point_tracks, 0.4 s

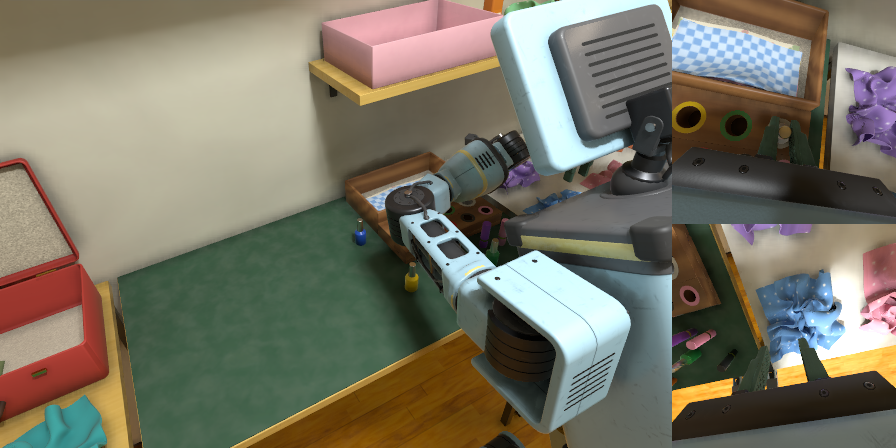R 589 -124 1059, 6 77 63, 90 -32 30, 40. L 354 -98 1166, -19 32 93, 90 -33 30, 15. Base. Camera 762, -7 -78 -63
0: (590.6, 127.8, 0.984)
1: (566.3, 176.0, 1.050)
2: (584.1, 169.1, 1.069)
10: (489.5, 167.3, 1.055)
11: (471.4, 184.9, 1.171)
12: (461.1, 188.8, 1.161)
base: (0.000, 0.000, 0.000)

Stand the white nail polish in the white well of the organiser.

0: (590.6, 127.9, 0.984)
1: (566.3, 176.0, 1.050)
2: (584.2, 169.1, 1.068)
10: (488.7, 170.8, 1.062)
11: (469.8, 188.3, 1.177)
12: (461.5, 191.5, 1.169)
